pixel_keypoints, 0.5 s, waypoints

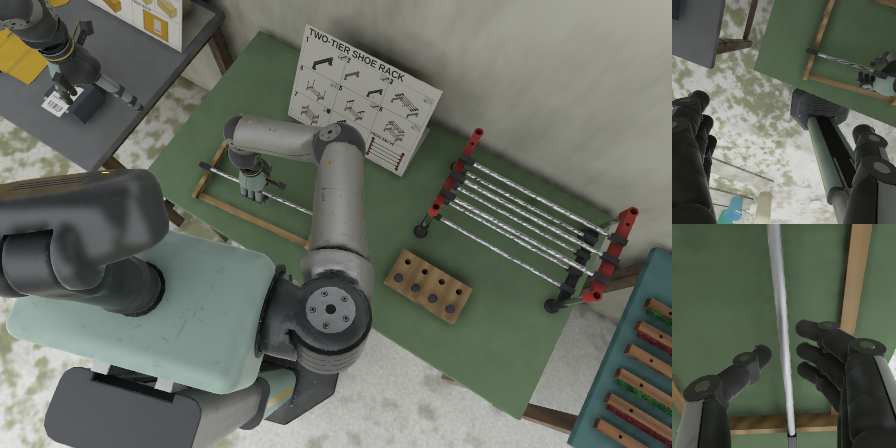R -216 -105 1276, 1 28 96, -42 87 -25, 22, tips 0 -21 144, 23 19 146, 0 19 147, -23 19 146. L -499 -271 940, 1 29 96, 97 23 -8, 126, tips 0 76 145, 23 -74 147, 0 -74 147, -23 -74 147. Base. Camera 1260, -1 -29 -96

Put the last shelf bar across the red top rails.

R419426523430443520424456522t500505500i500496500m500495500r500495500 L236257500300321500237300500 B500500500
